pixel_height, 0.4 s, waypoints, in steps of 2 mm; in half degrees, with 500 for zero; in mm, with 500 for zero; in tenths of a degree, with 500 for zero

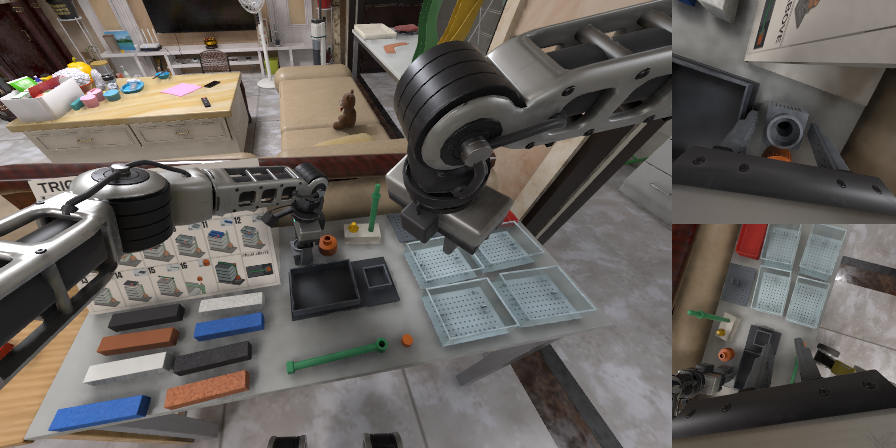R 139 262 218, 31 92 25, 63 -1 -78, 30. L -88 516 389, -17 98 -5, -29 0 96, 70. Base. Camera 1313, 0 74 68, 100 0 0

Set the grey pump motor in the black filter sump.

L301247398500500500460
